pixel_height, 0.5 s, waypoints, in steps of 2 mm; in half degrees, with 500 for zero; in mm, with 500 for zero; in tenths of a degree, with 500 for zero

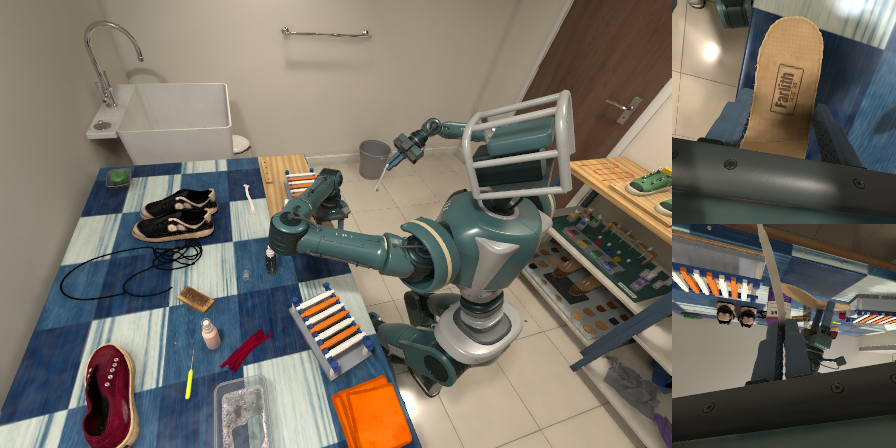R 262 626 986, -68 63 -37, 63 25 -73, 5. L 55 756 725, 8 97 -24, -94 0 -33, 60. Base. Camera 1594, 7 69 72, 100 -10 0

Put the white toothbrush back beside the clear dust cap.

R398159483453551465495 L330213461500513500494 B500500500
